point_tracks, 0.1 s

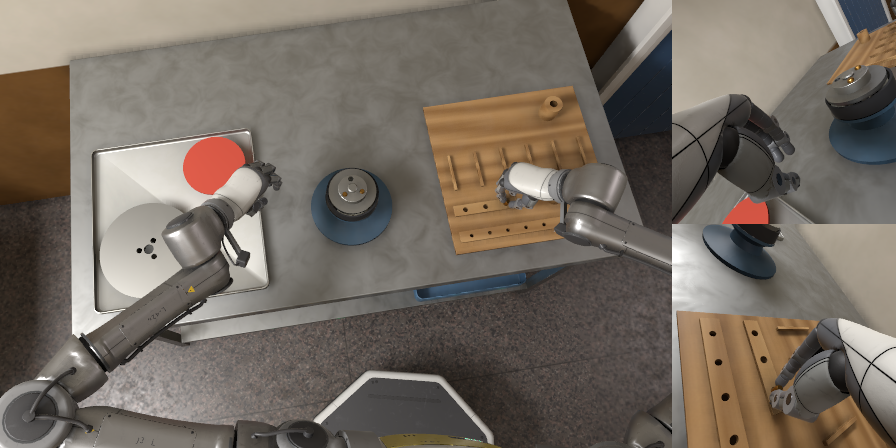R 373 -51 1169, 2 30 95, -81 -56 19, 0, tips 17 38 134, 18 60 135, 7 47 78, -11 43 69. L -139 -63 1095, 19 0 98, -48 87 10, 22, tips 15 -32 134, 25 -70 136, 6 -69 136, -11 -70 131. Base. Camera 1138, -2 -30 -95
0: (524.9, 178.6, 1.054)
1: (511.2, 202.0, 1.167)
2: (503.2, 196.9, 1.171)
3: (0.017, 0.038, 0.134)
4: (0.018, 0.060, 0.135)
5: (0.007, 0.047, 0.078)
6: (-0.011, 0.043, 0.069)
10: (245.7, 188.4, 0.977)
11: (261.8, 201.0, 1.097)
12: (271.5, 183.0, 1.093)
13: (0.015, -0.032, 0.134)
14: (0.025, -0.070, 0.136)
15: (0.006, -0.069, 0.136)
16: (-0.011, -0.070, 0.131)
base: (0.000, 0.000, 0.000)

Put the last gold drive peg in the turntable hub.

3: (0.018, 0.047, 0.132)
4: (0.020, 0.051, 0.132)
5: (0.007, 0.047, 0.076)
6: (-0.011, 0.043, 0.066)
10: (245.6, 188.4, 0.977)
11: (261.8, 201.0, 1.097)
12: (271.5, 183.0, 1.093)
13: (0.015, -0.031, 0.134)
14: (0.025, -0.069, 0.136)
15: (0.006, -0.070, 0.136)
